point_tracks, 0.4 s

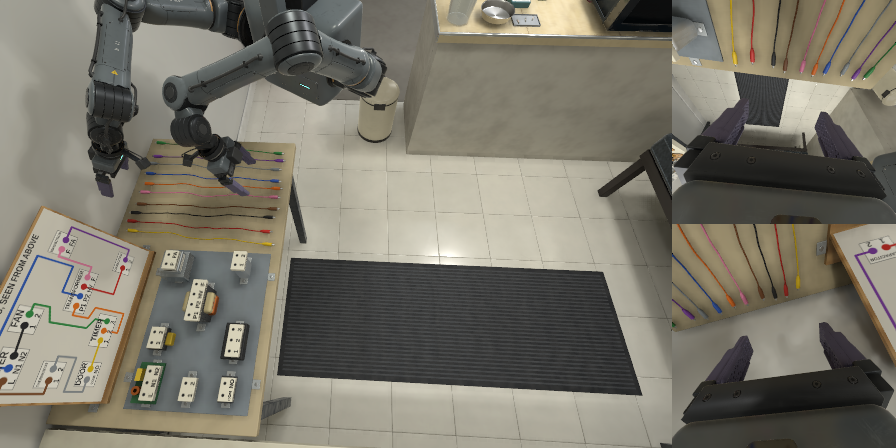R -633 -130 937, -41 49 77, -5 83 -55, 94. L -256 -136 934, 38 38 84, 8 -92 38, 94. Base. Camera 986, -1 -44 -90
0: (108.9, 150.2, 0.845)
1: (122.3, 163.2, 0.969)
2: (105.5, 193.3, 0.906)
10: (216.6, 151.5, 0.834)
11: (249.1, 158.5, 0.956)
12: (241.7, 193.0, 0.912)
base: (0.000, 0.000, 0.000)

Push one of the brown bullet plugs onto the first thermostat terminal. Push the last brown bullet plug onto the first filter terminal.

0: (119.2, 160.7, 0.884)
1: (130.8, 171.8, 1.009)
2: (115.2, 201.3, 0.946)
10: (222.1, 161.7, 0.873)
11: (252.7, 167.2, 0.995)
12: (245.7, 200.7, 0.952)
